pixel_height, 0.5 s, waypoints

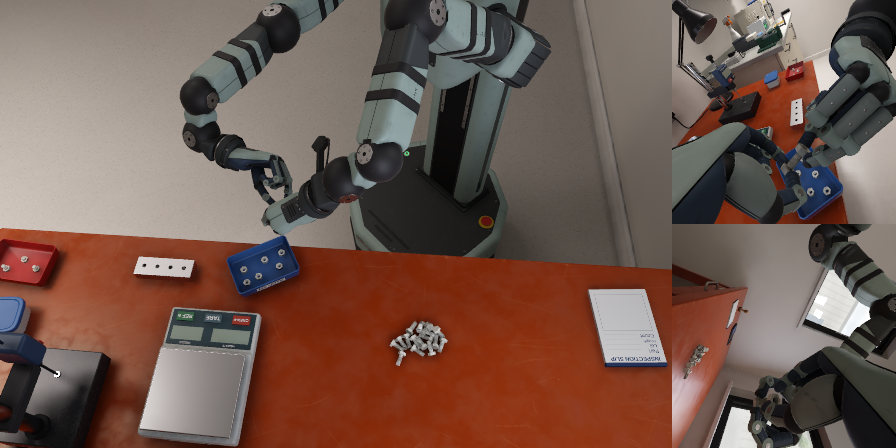R -155 824 552, 33 36 -87, 91 -38 19, 7, tips 13 26 104, 13 54 105, 5 37 62, -8 34 55. L -145 845 523, -13 93 34, 92 -2 39, 3, tips 16 -28 90, 16 -48 91, 5 -38 53, -9 -36 47. Camera 1006, -5 86 51, 100 6 0

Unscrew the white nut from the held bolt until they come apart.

R278198183481480547494t499504500i500493500m500500500r500500499 L284218161500500500497t500493497i501506497m500500500r500501500
